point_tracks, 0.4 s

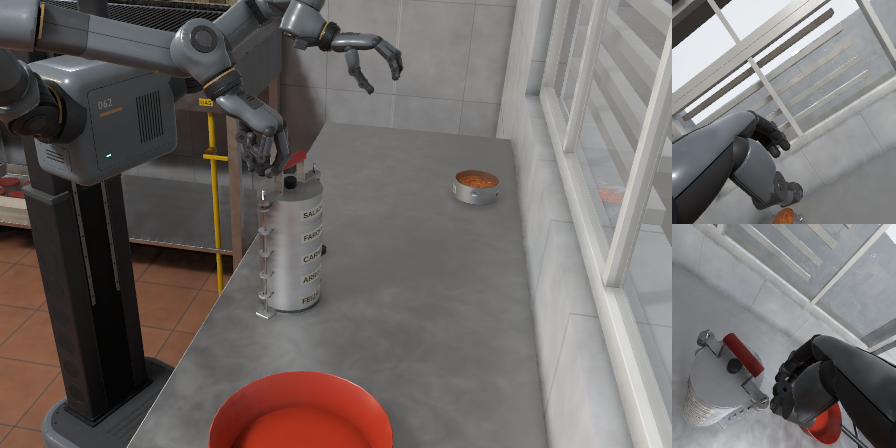R -124 -100 1128, -4 88 48, 94 20 -29, 18, tips 16 28 123, 25 63 125, 6 64 124, -14 43 56. L 100 -314 1444, 49 84 24, -84 40 36, 47, tips 17 -15 124, 26 -78 125, 6 -79 125, -15 -79 121. Base. Camera 764, 3 -88 -47
0: (261.4, 96.2, 1.071)
1: (252.1, 162.5, 1.133)
2: (272.6, 166.4, 1.122)
3: (0.016, 0.028, 0.123)
4: (0.025, 0.063, 0.125)
5: (0.006, 0.064, 0.124)
6: (-0.014, 0.043, 0.056)
10: (353.9, 29.4, 1.415)
11: (367.5, 86.4, 1.456)
12: (394.2, 71.8, 1.432)
13: (0.017, -0.015, 0.124)
14: (0.026, -0.078, 0.125)
15: (0.006, -0.079, 0.125)
16: (-0.015, -0.079, 0.121)
base: (0.000, 0.000, 0.000)

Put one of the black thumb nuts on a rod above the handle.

0: (261.5, 109.6, 1.083)
1: (256.7, 175.2, 1.143)
2: (268.9, 177.6, 1.136)
3: (0.020, 0.054, 0.114)
4: (0.024, 0.049, 0.120)
5: (0.006, 0.052, 0.119)
6: (-0.013, 0.042, 0.057)
10: (354.0, 29.4, 1.415)
11: (367.6, 86.3, 1.456)
12: (394.3, 71.7, 1.432)
